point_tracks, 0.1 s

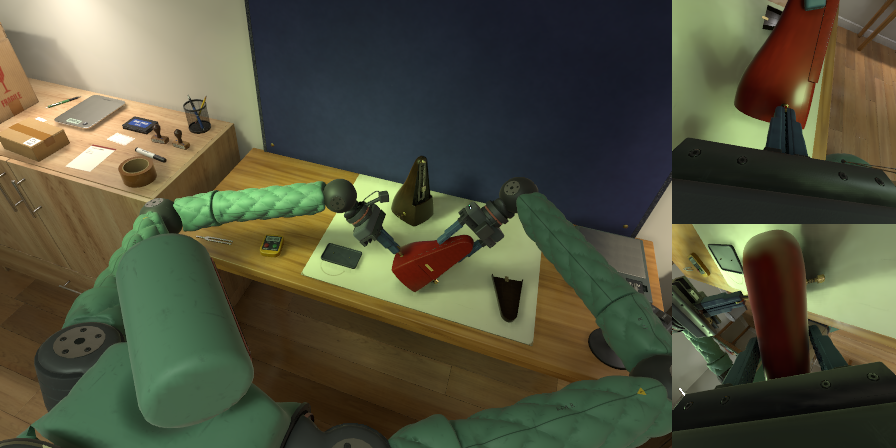R 294 63 1161, -70 63 34, 72 65 26, 62. L 157 65 1221, 71 66 26, -30 61 -73, 1. Base. Camera 999, 0 -73 -69
0: (488.1, 217.5, 1.120)
1: (439.6, 237.2, 1.150)
2: (460.5, 257.6, 1.172)
10: (362.5, 217.6, 1.190)
11: (392.6, 249.6, 1.214)
12: (394.2, 244.5, 1.229)
base: (0.000, 0.000, 0.000)

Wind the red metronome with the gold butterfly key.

0: (484.3, 220.6, 1.128)
1: (437.6, 241.6, 1.160)
2: (456.2, 259.3, 1.178)
10: (366.3, 222.1, 1.193)
11: (394.6, 254.4, 1.223)
12: (398.6, 248.7, 1.229)
